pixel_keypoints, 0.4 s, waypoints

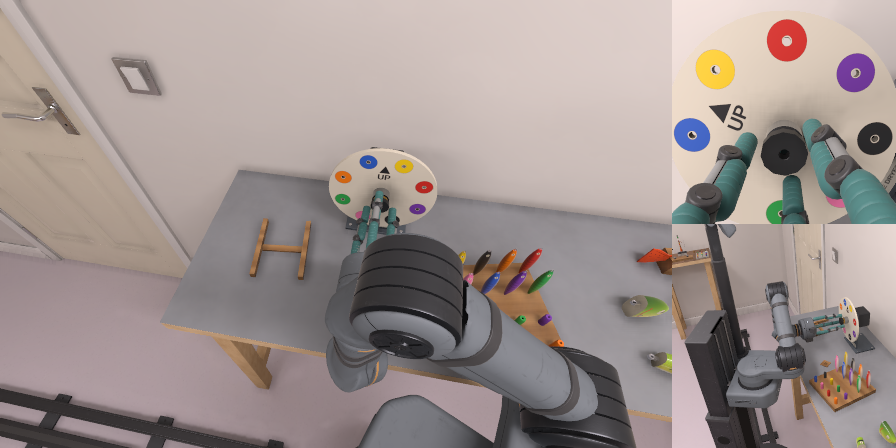R 87 -31 660, 19 -78 60, 90 38 21, 45. Base. Camera 669, 0 -61 -79

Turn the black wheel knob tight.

R535550500528479531558471466 B500500500
